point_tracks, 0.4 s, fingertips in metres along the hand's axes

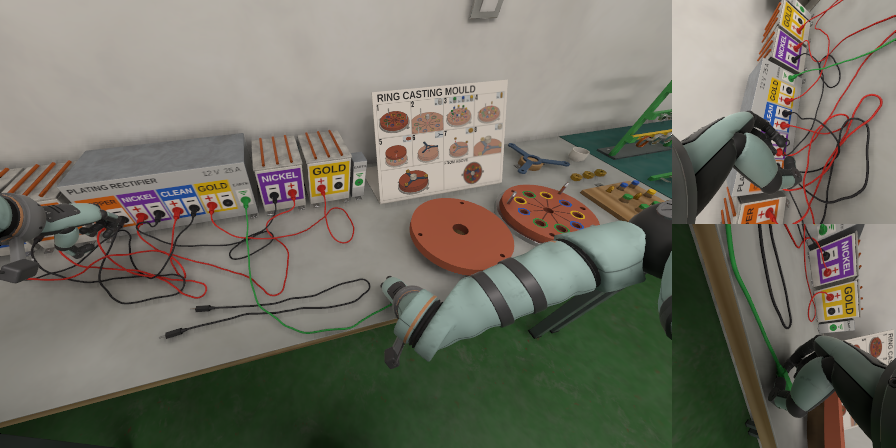R 141 163 550, 41 46 79, -47 -63 61, 1, tips 15 29 89, 15 48 91, 6 37 54. L -414 34 450, -28 59 76, -36 67 -65, 8, tips 15 -25 90, 15 -55 91, 6 -36 62. Base. Head 0 34. Camera 507, 0 -70 -72
0: (386.4, 284.1, 0.455)
1: (403.8, 303.2, 0.544)
2: (397.6, 295.1, 0.557)
3 thumb: (0.015, 0.029, 0.089)
4 index: (0.015, 0.048, 0.091)
5 middle: (0.006, 0.037, 0.054)
10: (62.2, 196.5, 0.358)
11: (90.6, 248.2, 0.440)
12: (106.2, 236.7, 0.459)
13 thumb: (0.015, -0.025, 0.090)
14 index: (0.015, -0.055, 0.091)
15 middle: (0.006, -0.036, 0.062)
base: (0.000, 0.000, 0.000)
head: (0.000, 0.600)

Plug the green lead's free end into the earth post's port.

0: (388.1, 279.9, 0.446)
1: (405.5, 300.0, 0.535)
2: (399.5, 292.3, 0.547)
3 thumb: (0.017, 0.050, 0.075)
4 index: (0.020, 0.028, 0.076)
5 middle: (0.006, 0.038, 0.053)
10: (62.5, 196.4, 0.359)
11: (90.9, 248.1, 0.441)
12: (106.3, 236.6, 0.459)
13 thumb: (0.015, -0.024, 0.090)
14 index: (0.014, -0.055, 0.092)
